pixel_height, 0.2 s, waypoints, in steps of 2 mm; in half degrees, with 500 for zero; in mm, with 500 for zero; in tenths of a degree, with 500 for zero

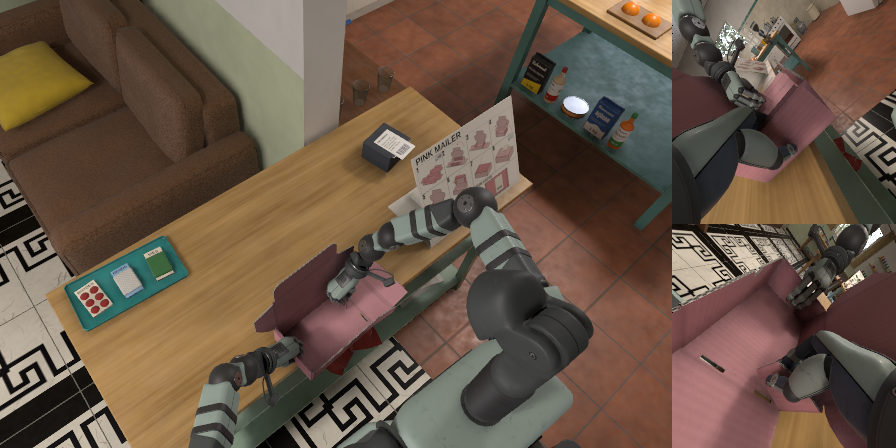R 72 1266 584, 2 100 -2, -82 1 -57, 0, tips 13 25 103, 17 35 103, 4 32 102, -10 38 102. L -51 1276 428, 15 98 12, -70 19 -68, 3, tips 13 -36 102, 18 -52 104, 4 -53 104, -10 -54 102. Base. Camera 2120, 4 83 55, 100 -5 0

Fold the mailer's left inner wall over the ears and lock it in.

R340301426500500500500t501534482i496479486m501493495r500500500 L292358422511499490497t501481490i499511496m500508496r500504499 B500500500
